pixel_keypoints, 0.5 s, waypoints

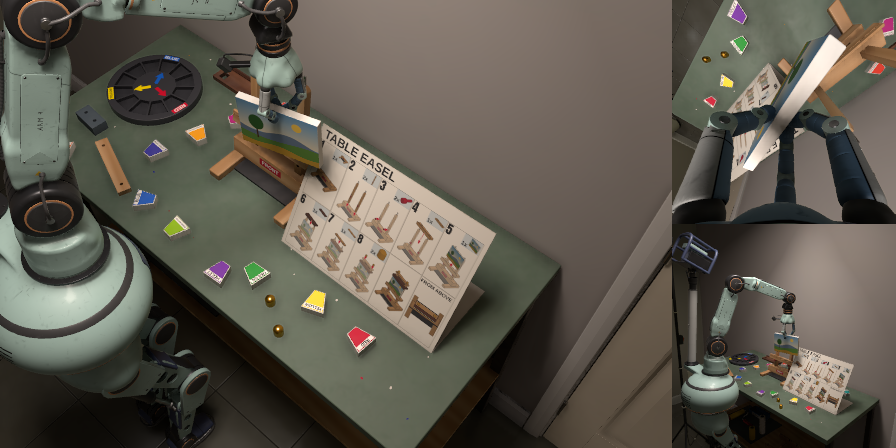R -109 -217 1325, -1 60 80, 44 -72 54, 10, tips 0 -19 146, 6 8 142, -6 8 142. Base. Camera 1304, 0 -58 -81

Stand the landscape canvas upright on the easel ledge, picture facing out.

R439254499441333501445324497t500515493i490490493m510490492 B499552500
